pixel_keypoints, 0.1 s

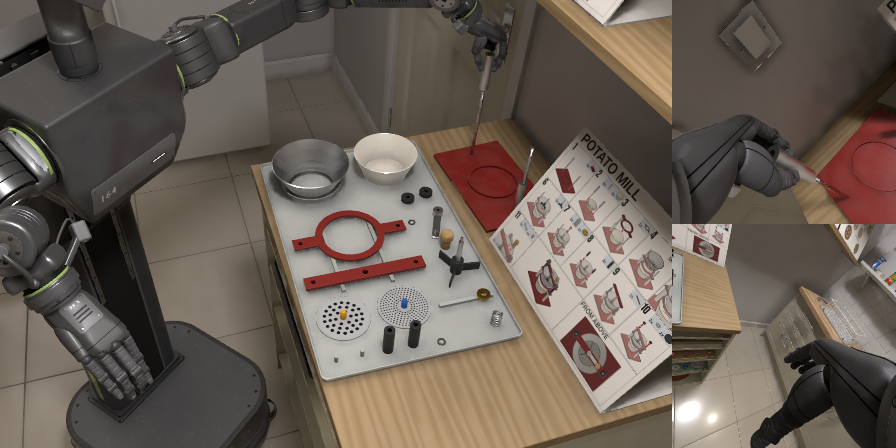R -280 174 852, -1 71 70, 83 39 -39, 81, tips 13 -10 103, 18 89 104, 3 90 105, -11 90 102, -24 88 86. L 321 -336 1424, 3 73 69, -99 12 -8, 12, tips 13 -27 104, 20 -52 106, 5 -51 105, -8 -35 47, -18 -35 43. Base. Camera 1012, 0 -71 -70

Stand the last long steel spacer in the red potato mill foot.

R257614500253675500309731500 L656187503644266503653265502t502485495i499510497m500507497r500500500l501501501 B500500500
